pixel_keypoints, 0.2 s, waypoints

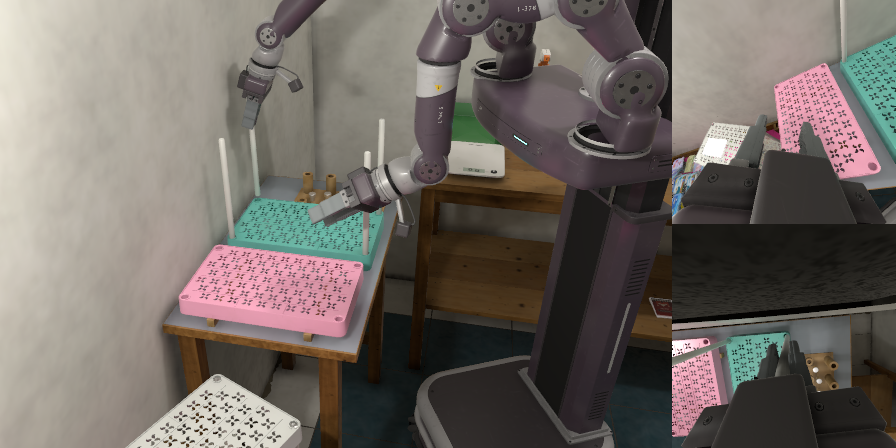R -208 -248 1491, -30 79 54, 14 -52 84, 16. L -25 -15 1154, -84 42 34, 41 8 91, 46. Base. Camera 819, -1 -85 -52

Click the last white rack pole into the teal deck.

R425284501411355506414350497 L541445499493489500478484500 B500500500
